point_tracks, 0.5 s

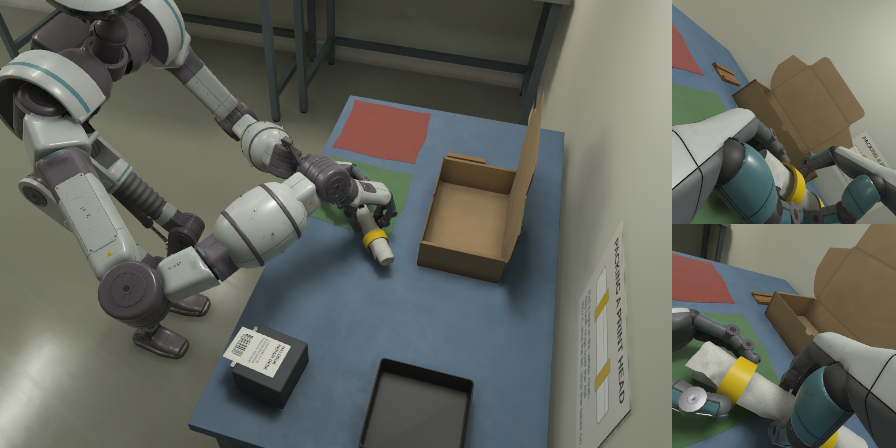R 79 -5 1404, 1 63 78, 93 -28 22, 31, tips 20 28 154, 29 80 155, 6 80 155. L 46 -65 1447, 36 69 -63, -93 26 -25, 50, tips 21 -19 153, 30 -90 154, 6 -90 154. Base. Camera 1939, 0 -68 -74
0: (369.2, 188.0, 1.311)
1: (357.6, 223.9, 1.399)
2: (376.7, 218.1, 1.410)
3: (0.020, 0.028, 0.154)
4: (0.029, 0.080, 0.155)
5: (0.006, 0.080, 0.155)
10: (335.9, 167.8, 1.523)
11: (340.1, 200.7, 1.439)
12: (365.6, 193.8, 1.456)
13: (0.021, -0.019, 0.153)
14: (0.030, -0.090, 0.154)
15: (0.006, -0.090, 0.154)
base: (0.000, 0.000, 0.000)

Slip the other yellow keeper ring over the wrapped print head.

0: (369.1, 187.3, 1.310)
1: (360.3, 222.5, 1.399)
2: (374.0, 218.3, 1.407)
3: (0.023, 0.053, 0.148)
4: (0.029, 0.064, 0.150)
5: (0.006, 0.071, 0.152)
10: (337.8, 171.0, 1.515)
11: (344.7, 203.5, 1.432)
12: (365.1, 198.1, 1.445)
13: (0.023, -0.033, 0.152)
14: (0.030, -0.082, 0.154)
15: (0.005, -0.085, 0.154)
